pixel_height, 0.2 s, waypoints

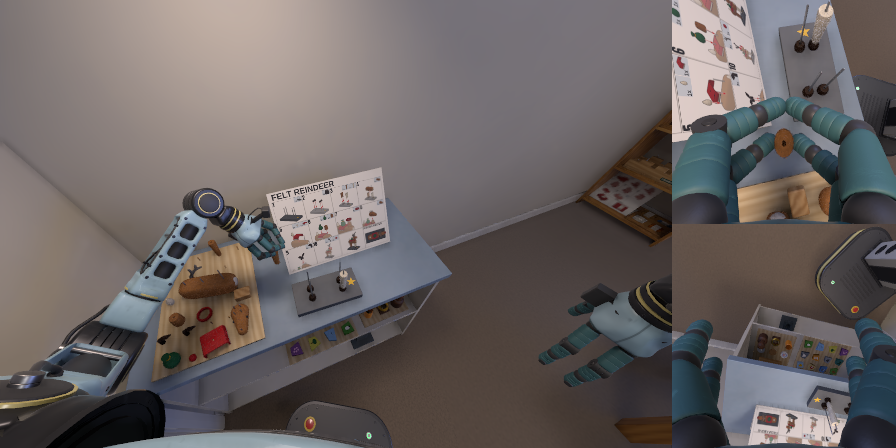R 412 422 113, -1 100 0, -80 -1 -60, 112, tips 19 -66 131, 19 66 131, -19 66 131, -19 -66 131. L -170 516 390, 56 82 9, 15 0 -99, 0, tips 19 8 128, 19 -6 127, -19 -14 130, -19 14 129. Base. Camera 727, 0 73 68, 100 0 0

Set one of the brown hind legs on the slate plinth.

R574341305500500500500t500500500i500500500m500500500r500500500 L293253231499545499501t500499499i500502499m500510495r500490496 B500500499
